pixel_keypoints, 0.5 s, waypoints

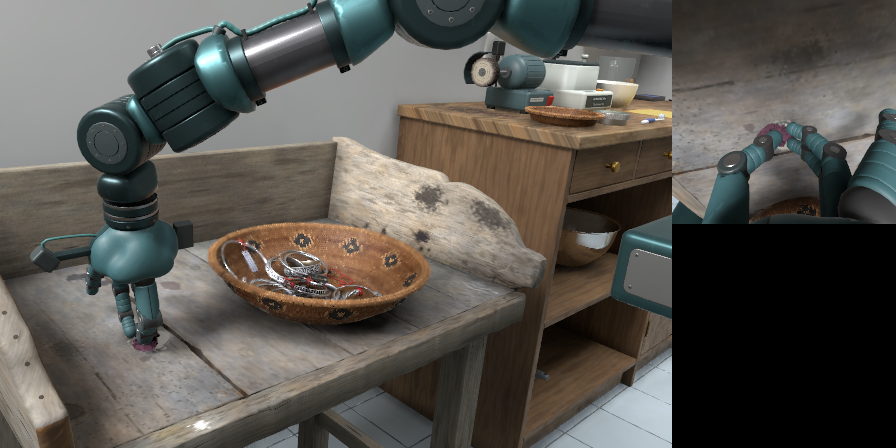R -241 128 758, -6 91 42, -54 -38 75, 4, tips 0 -12 144, 35 102 129, 12 10 147, -12 11 147, -35 102 129. Camera 384, 6 -95 -30

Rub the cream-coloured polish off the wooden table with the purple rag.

R313519522322654518315636522t500497501i500500500m500500500r500500500l500500500
